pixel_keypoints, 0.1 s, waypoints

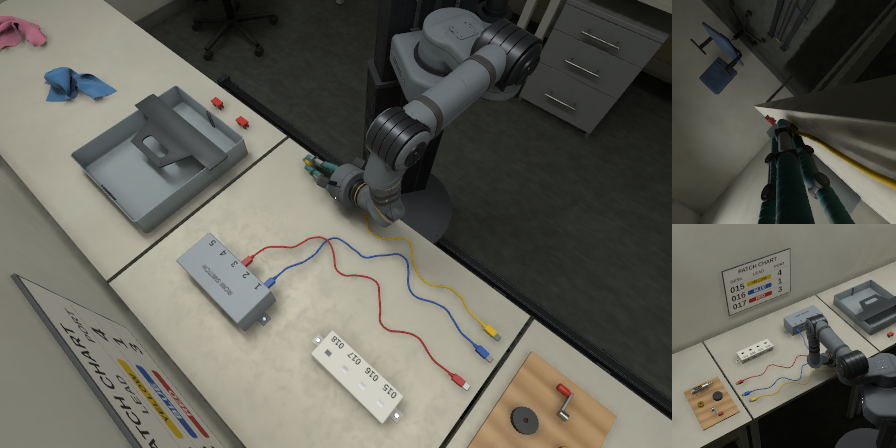R -67 -171 1091, -62 -45 65, 25 67 70, 18. Base. Camera 899, -2 -48 -88

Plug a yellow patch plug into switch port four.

R500423461466399461469411456 B500500500
